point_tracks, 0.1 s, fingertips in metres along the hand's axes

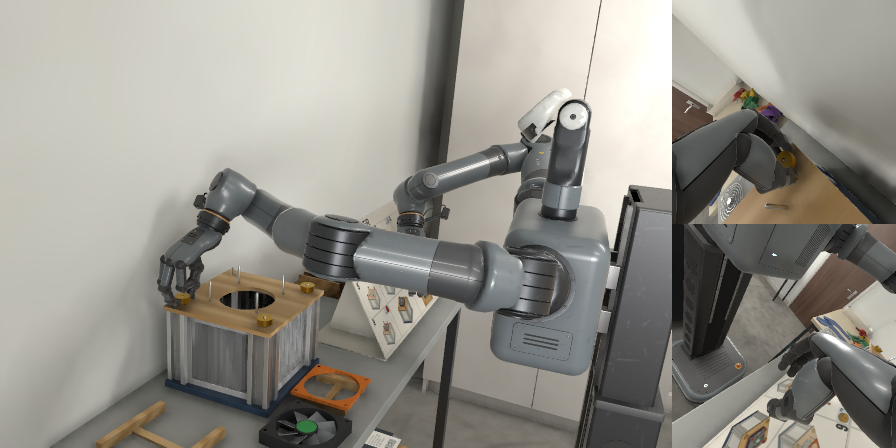R 186 144 1494, -6 95 29, -1 29 -96, 44, tips 17 16 123, 26 77 124, 6 77 124, -13 40 66. L -296 135 1221, -7 95 29, 64 -18 75, 24, tips 17 -27 124, 25 -66 125, 6 -68 125, -13 -40 66. Base. Camera 697, 6 -95 -29
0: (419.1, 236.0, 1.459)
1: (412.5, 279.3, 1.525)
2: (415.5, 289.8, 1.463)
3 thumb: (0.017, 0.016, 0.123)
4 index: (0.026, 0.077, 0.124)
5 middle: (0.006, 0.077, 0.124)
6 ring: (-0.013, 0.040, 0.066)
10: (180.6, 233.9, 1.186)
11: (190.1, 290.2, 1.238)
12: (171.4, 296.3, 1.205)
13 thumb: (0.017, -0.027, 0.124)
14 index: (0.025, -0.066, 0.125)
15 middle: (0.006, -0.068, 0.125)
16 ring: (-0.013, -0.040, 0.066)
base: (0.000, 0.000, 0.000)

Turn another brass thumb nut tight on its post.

0: (419.2, 236.0, 1.459)
1: (412.6, 279.2, 1.525)
2: (415.6, 289.8, 1.463)
3 thumb: (0.016, 0.016, 0.123)
10: (180.7, 233.8, 1.185)
11: (187.7, 292.1, 1.227)
12: (174.5, 294.2, 1.214)
13 thumb: (0.018, -0.036, 0.122)
14 index: (0.025, -0.063, 0.124)
15 middle: (0.006, -0.064, 0.124)
16 ring: (-0.013, -0.040, 0.063)
